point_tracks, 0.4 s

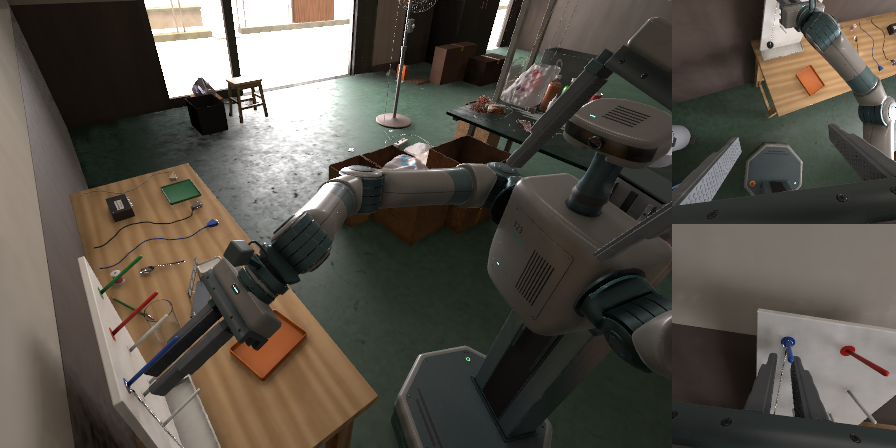R -235 203 464, -72 68 -13, -60 -52 61, 21. L 251 -27 387, -39 64 66, -39 -77 51, 128. Camera 1659, 3 -78 -62
0: (227.4, 310.8, 0.480)
1: (163.2, 387.2, 0.452)
2: (154.5, 363.2, 0.477)
10: (671.9, 105.8, 0.308)
11: (517.0, 154.5, 0.425)
12: (613.5, 252.8, 0.349)

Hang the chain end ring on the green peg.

0: (225.2, 312.3, 0.480)
1: (160.6, 387.9, 0.453)
2: (152.5, 365.6, 0.476)
10: (671.6, 105.7, 0.308)
11: (516.9, 154.4, 0.425)
12: (613.4, 252.6, 0.349)
